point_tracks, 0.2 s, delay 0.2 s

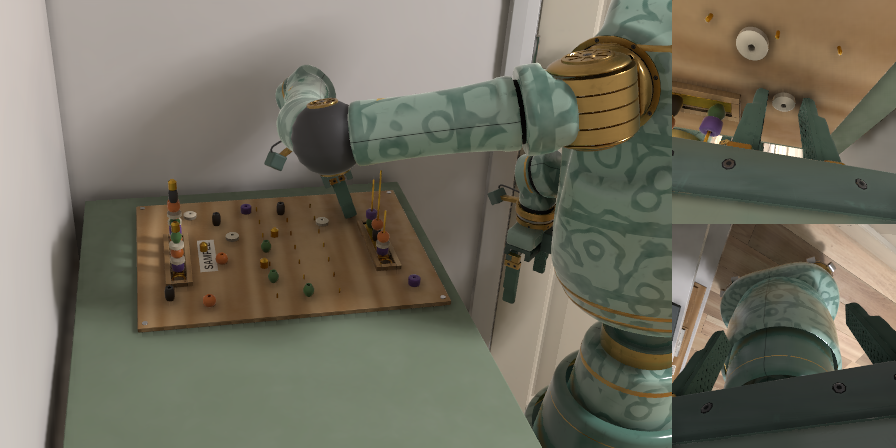R 332 99 1578, -3 86 50, 59 -39 71, 110. L 17 -33 1487, 30 79 54, -19 -50 84, 30. Base. Camera 1583, 3 -86 -50
0: (533.6, 220.0, 1.518)
1: (507.1, 295.7, 1.532)
2: (539.6, 263.5, 1.624)
10: (322.8, 142.5, 1.422)
11: (342.4, 195.8, 1.508)
12: (348.5, 210.6, 1.465)
base: (0.000, 0.000, 0.000)

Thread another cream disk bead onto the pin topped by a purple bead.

10: (323.1, 143.1, 1.423)
11: (344.4, 200.6, 1.496)
12: (346.8, 206.6, 1.479)
